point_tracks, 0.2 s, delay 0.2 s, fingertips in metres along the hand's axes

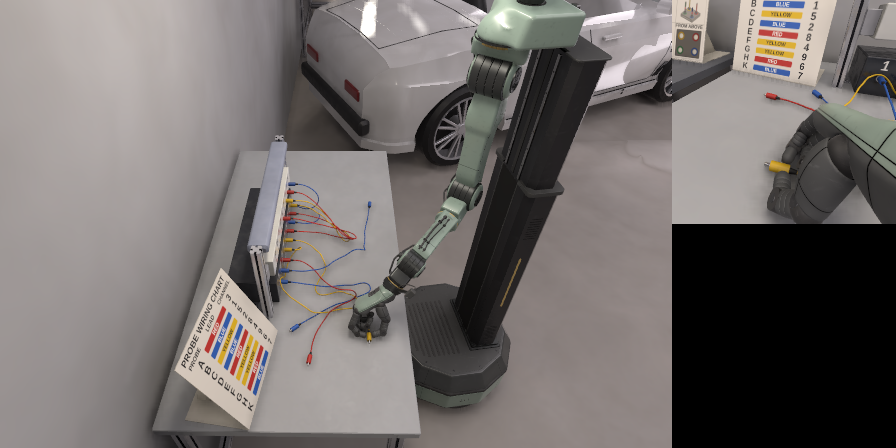R 99 347 1325, -1 98 19, -100 -2 4, 4, tips 23 39 128, 24 72 131, 7 52 89, -14 48 80. Base. Camera 1977, -1 -73 -68
0: (368.3, 299.3, 1.301)
1: (371.4, 336.6, 1.324)
2: (363.4, 336.4, 1.325)
3 thumb: (0.023, 0.039, 0.128)
4 index: (0.024, 0.072, 0.131)
5 middle: (0.007, 0.052, 0.089)
6 ring: (-0.014, 0.048, 0.080)
base: (0.000, 0.000, 0.000)

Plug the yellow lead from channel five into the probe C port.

0: (368.3, 299.4, 1.302)
1: (370.7, 336.7, 1.325)
2: (364.0, 336.5, 1.326)
3 thumb: (0.023, 0.042, 0.128)
4 index: (0.025, 0.065, 0.129)
5 middle: (0.008, 0.052, 0.089)
